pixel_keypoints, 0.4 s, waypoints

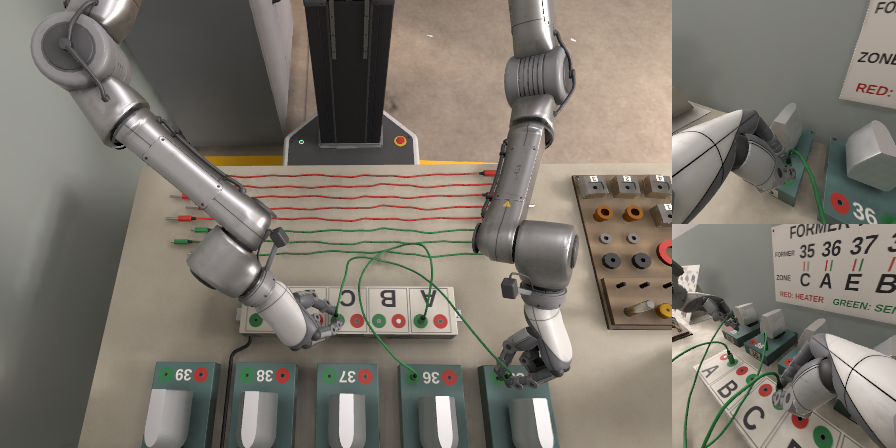R -4 164 748, 58 14 80, 36 84 -40, 0, tips 17 38 134, 17 61 136, 7 48 67, -11 47 59. L 287 252 710, -41 67 62, -63 -70 33, 0, tips 17 -39 134, 18 -61 136, 7 -49 67, -11 -47 60. Base. Camera 844, -4 -40 -92

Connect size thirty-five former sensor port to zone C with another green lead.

R452643513496633510499645513t503515495i503484494m500500500r500499501 L719670517662715516673732514t504485495i502516494m501500501r500500500 B501500501
